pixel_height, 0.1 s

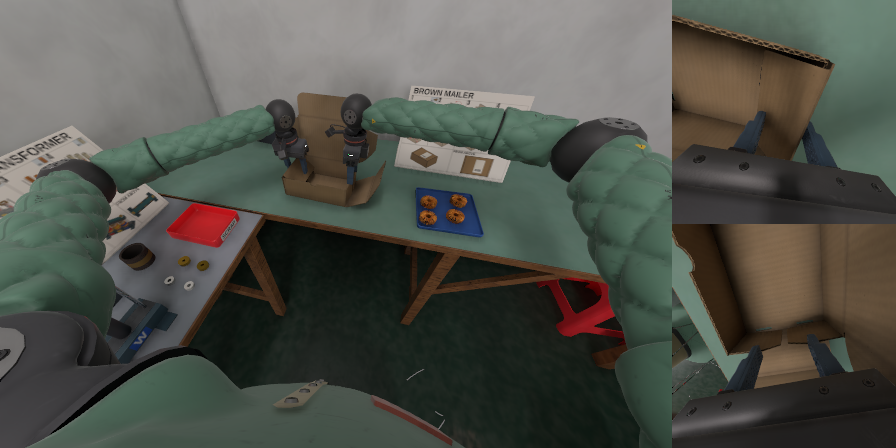R 56 464 643, 0 100 0, 25 0 97, 63. L -143 489 711, 11 99 13, -95 6 29, 50. Base. Camera 551, 0 75 67, 100 0 0

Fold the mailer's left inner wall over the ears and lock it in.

R351175081500500500501 L296171049514500502499 B500500500
